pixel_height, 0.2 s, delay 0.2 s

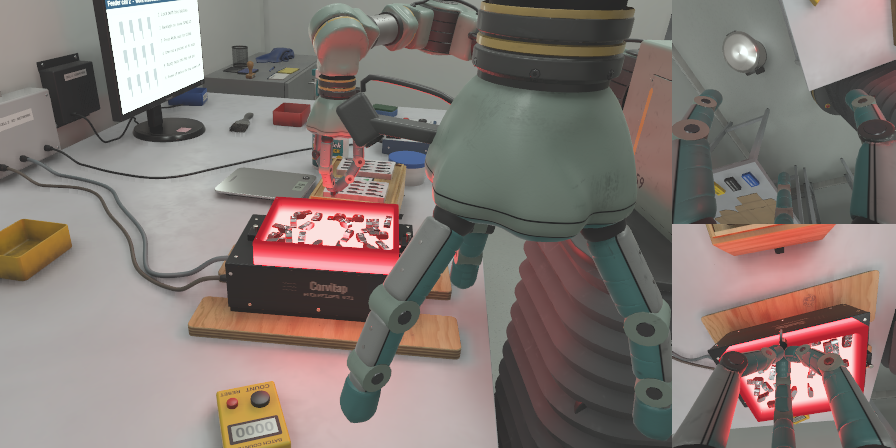R 5 338 836, 0 100 0, 64 0 -77, 0, tips 0 -9 145, 6 5 146, -6 2 145. L 90 191 232, 0 100 0, 5 0 100, 142, tips 0 82 147, 71 -41 147, -71 -41 147. Base. Camera 517, 1 45 89, 100 -2 0

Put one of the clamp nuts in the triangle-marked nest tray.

R338156178500583500500t500507496i490492493m510495494 L487347326500500500500 B500500500
